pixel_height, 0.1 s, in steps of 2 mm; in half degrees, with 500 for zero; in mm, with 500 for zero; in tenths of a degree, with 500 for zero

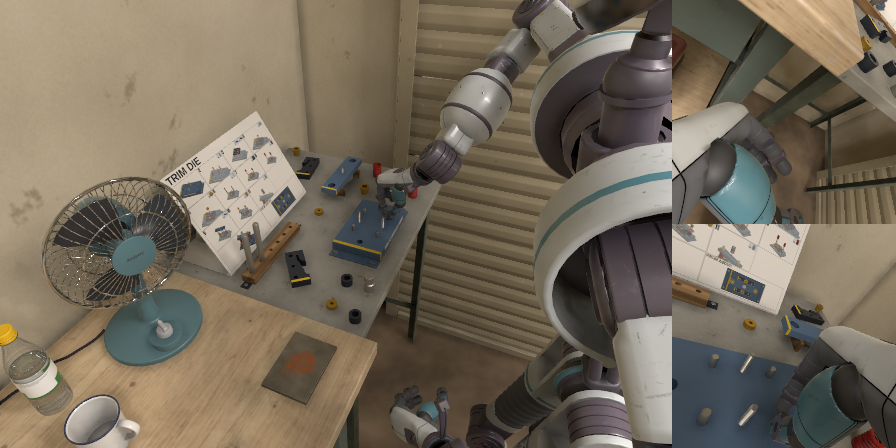R 121 773 1034, -8 99 6, -64 -10 77, 0, tips 23 44 153, 24 70 155, 9 55 83. L 167 917 546, 47 39 79, 84 -49 -25, 40, tips 21 -27 153, 30 -88 155, 6 -88 154. Base. Camera 1695, -2 62 78, 100 4 0

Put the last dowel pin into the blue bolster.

R387211458500500500500t501505499i500495499m500500500 Lt499500500 B500500500
